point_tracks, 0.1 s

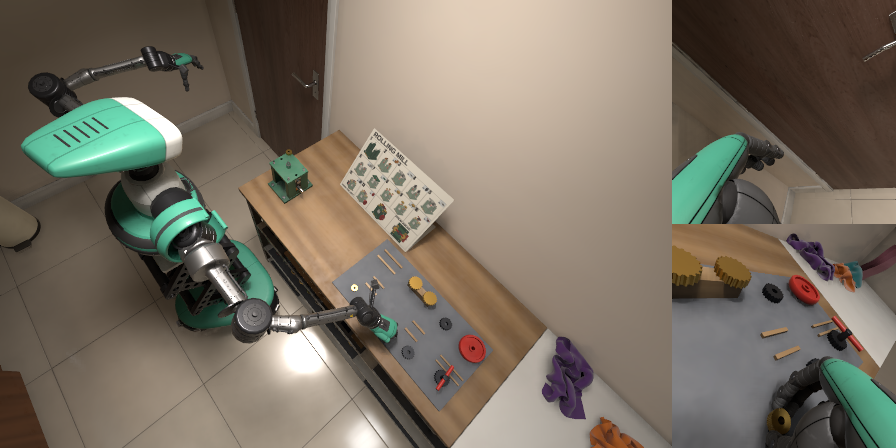R 165 373 1133, -7 46 89, 94 34 -10, 19, tips 15 29 124, 23 63 125, 6 64 125, -10 41 59, -21 40 53. L -594 -611 1319, -1 28 96, -35 90 -26, 96, tips 15 12 123, 21 -106 124, 4 -106 125, -13 -107 122, -28 -104 102. Base. Camera 1187, 7 -46 -88
0: (388.7, 321.1, 1.026)
1: (376.0, 325.2, 1.134)
2: (386.4, 329.2, 1.131)
3: (0.015, 0.029, 0.124)
4: (0.023, 0.063, 0.125)
5: (0.006, 0.064, 0.125)
6: (-0.010, 0.041, 0.059)
7: (-0.021, 0.040, 0.053)
10: (179.3, 53.7, 1.203)
11: (186.1, 87.4, 1.304)
12: (199.2, 65.8, 1.334)
13: (0.015, 0.012, 0.123)
14: (0.021, -0.106, 0.124)
15: (0.004, -0.106, 0.125)
16: (-0.013, -0.107, 0.122)
17: (-0.028, -0.104, 0.102)
base: (0.000, 0.000, 0.000)

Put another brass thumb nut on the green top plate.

0: (388.8, 317.1, 1.007)
1: (377.8, 322.6, 1.114)
2: (384.4, 324.8, 1.112)
3: (0.016, 0.038, 0.122)
4: (0.023, 0.059, 0.124)
5: (0.006, 0.059, 0.124)
6: (-0.010, 0.041, 0.057)
7: (-0.021, 0.041, 0.051)
10: (179.2, 53.7, 1.204)
11: (186.0, 87.4, 1.304)
12: (199.1, 65.8, 1.334)
